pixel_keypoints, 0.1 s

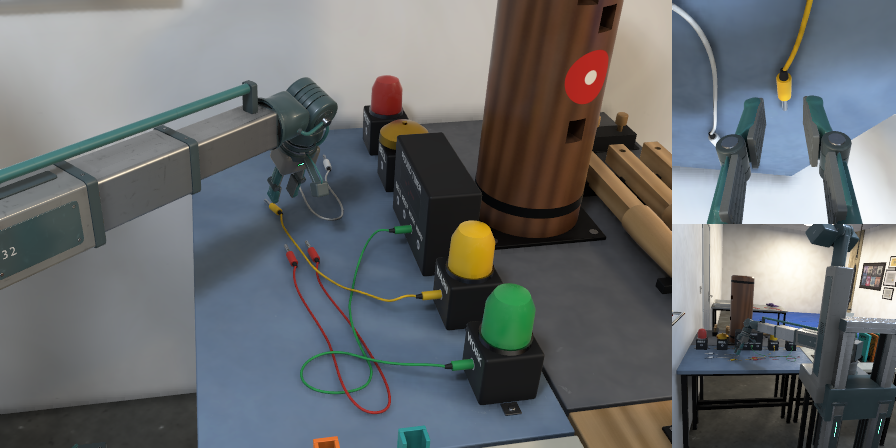R -97 -62 1437, -24 57 79, -84 29 -46, 28. Base. Camera 792, 1 -84 -54

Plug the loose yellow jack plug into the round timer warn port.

R459390503457446503436456503 B500500500
